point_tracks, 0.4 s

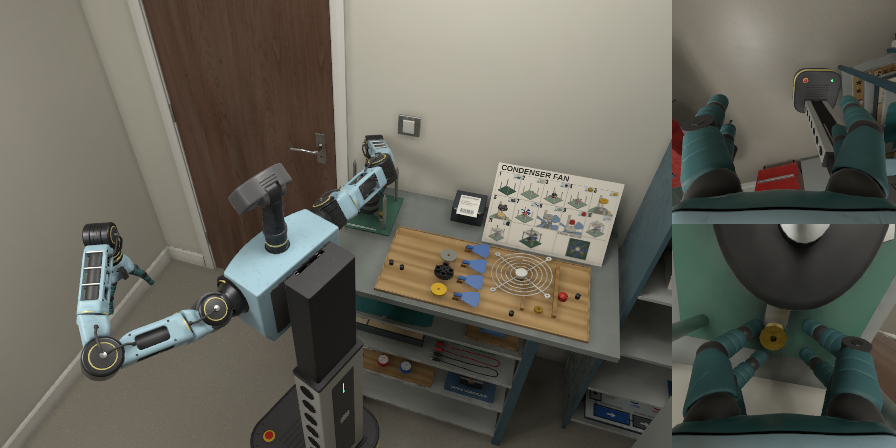R 148 -133 2200, 0 80 59, -100 -5 7, 38, tips 18 -29 132, 19 26 131, -19 26 131, -19 -26 131. L -582 190 1495, 3 73 68, 64 -54 55, 112, tips 19 66 131, 19 -66 131, -19 -66 131, -19 66 131. Base. Camera 1457, -4 -73 -69
0: (372.1, 165.1, 2.129)
1: (378.1, 190.8, 2.198)
2: (363.9, 190.2, 2.202)
3: (0.018, -0.029, 0.132)
4: (0.019, 0.026, 0.131)
5: (-0.019, 0.026, 0.131)
6: (-0.019, -0.026, 0.131)
10: (112.3, 262.0, 1.413)
11: (145.7, 277.2, 1.531)
12: (105.4, 306.1, 1.459)
13: (0.019, 0.066, 0.131)
14: (0.019, -0.066, 0.131)
15: (-0.019, -0.066, 0.131)
16: (-0.019, 0.066, 0.131)
base: (0.000, 0.000, 0.000)

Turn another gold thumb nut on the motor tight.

0: (376.7, 163.7, 2.128)
1: (383.7, 188.1, 2.202)
2: (370.2, 188.1, 2.208)
3: (0.018, -0.025, 0.131)
5: (-0.019, 0.026, 0.132)
10: (111.7, 262.4, 1.412)
11: (145.2, 277.5, 1.530)
12: (104.9, 306.5, 1.459)
